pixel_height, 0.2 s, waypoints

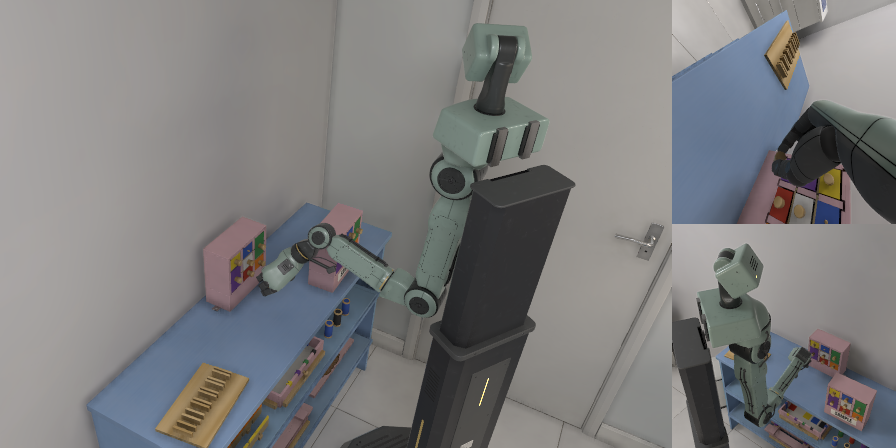R -114 1251 1430, -40 80 45, -62 13 -77, 4, tips 20 39 148, 21 71 150, 9 54 76, -14 52 68. Base. Camera 1375, 4 57 82, 100 -8 0

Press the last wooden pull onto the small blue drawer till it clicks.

R266281135514492507497t502513496i502487496m500500500r500500500 B500500500
